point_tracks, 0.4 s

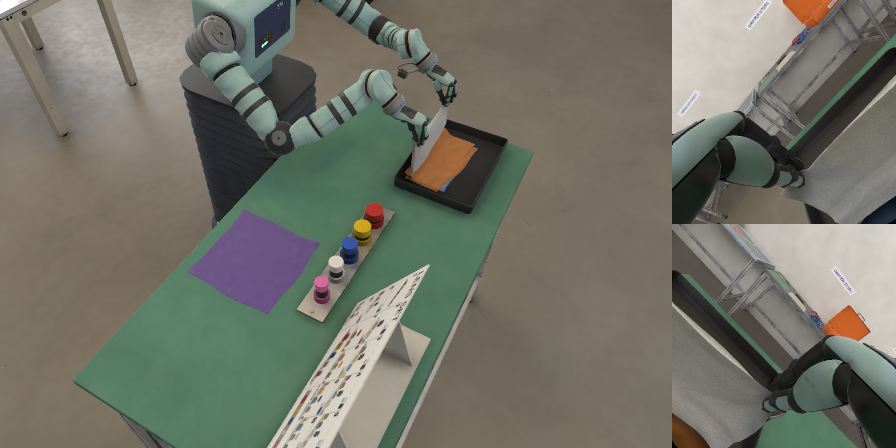R 232 -229 1462, 23 73 65, 84 19 -51, 0, tips 13 30 107, 17 41 105, 4 40 106. L 330 -363 1575, 23 73 65, -84 -18 51, 0, tips 12 -31 106, 20 -40 105, 3 -40 106. Base. Camera 1103, 0 -65 -76
0: (413.0, 102.3, 1.384)
1: (415.5, 139.8, 1.467)
2: (422.1, 140.6, 1.457)
3: (0.013, 0.030, 0.107)
4: (0.017, 0.041, 0.105)
5: (0.004, 0.040, 0.106)
10: (441.5, 64.3, 1.498)
11: (442.4, 101.1, 1.580)
12: (448.8, 101.5, 1.570)
13: (0.012, -0.031, 0.106)
14: (0.020, -0.040, 0.105)
15: (0.003, -0.040, 0.106)
base: (0.000, 0.000, 0.000)

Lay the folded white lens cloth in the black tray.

0: (419.0, 109.7, 1.389)
1: (420.8, 146.5, 1.473)
2: (427.6, 147.4, 1.463)
3: (0.013, 0.048, 0.101)
4: (0.017, 0.034, 0.102)
5: (0.004, 0.034, 0.103)
10: (447.0, 71.0, 1.504)
11: (447.3, 107.2, 1.587)
12: (453.7, 107.8, 1.577)
13: (0.014, -0.049, 0.101)
14: (0.017, -0.032, 0.102)
15: (0.004, -0.035, 0.103)
